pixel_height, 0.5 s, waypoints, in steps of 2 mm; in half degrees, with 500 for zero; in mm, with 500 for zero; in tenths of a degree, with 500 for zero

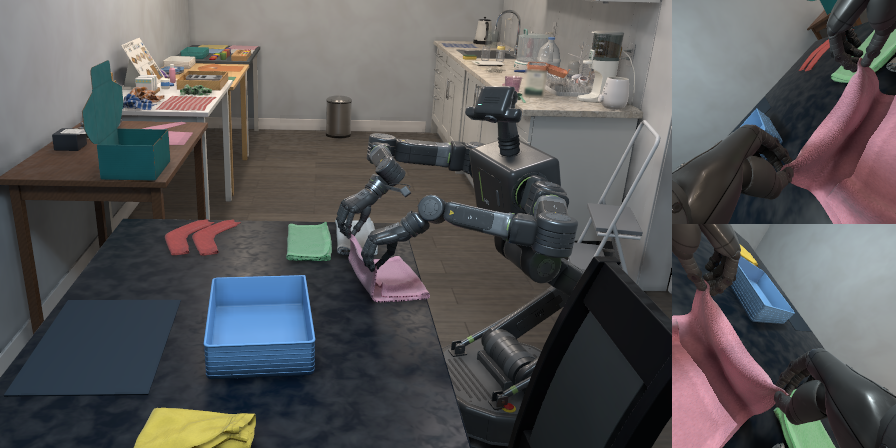R 64 766 1850, -22 97 -5, -77 -21 -60, 1, tips 17 43 122, 22 59 125, 4 58 124, -13 54 121, -28 56 109. L 125 766 1629, -21 97 -6, 97 21 -12, 0, tips 17 -44 122, 21 -59 125, 4 -56 125, -12 -53 122, -28 -55 109. Base. Camera 1632, 1 37 93, 100 -2 0

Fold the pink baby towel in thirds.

R375239420497495515499t500514494i499490496m500497499r500500500l500500500 L402271420494504514500t500486494i499511496m500503499r500499500l500499500 B500500500
